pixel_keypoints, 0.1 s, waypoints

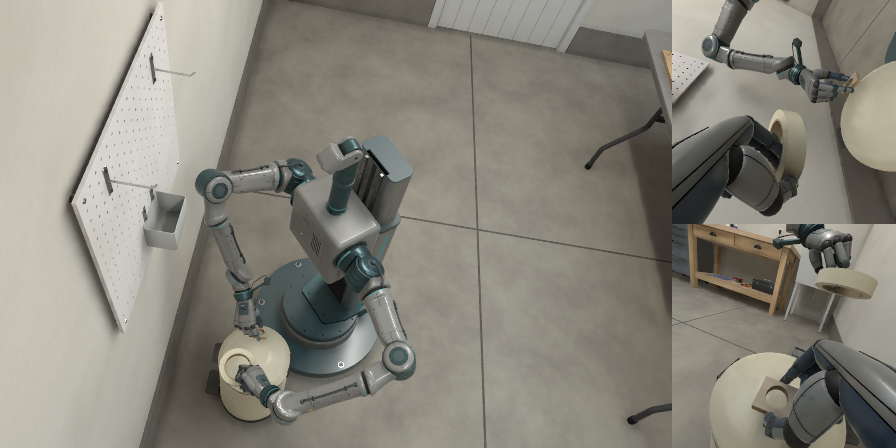R -265 373 2072, 26 69 67, -6 71 -71, 17, tips 15 19 122, 16 70 123, 7 32 77, -8 29 70, -16 30 61. L -285 479 1825, -68 36 64, 26 93 -25, 12, tips 15 -35 120, 23 -62 122, 6 -63 122, -8 -29 64, -17 -31 56. Camera 2377, 14 -55 -83

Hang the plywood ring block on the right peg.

R418618466431646465431655470t501518496i501484496m500499494r500499496l501500498 L430722500407739501406729499t502483493i500505499m500509496r500500499l500500501
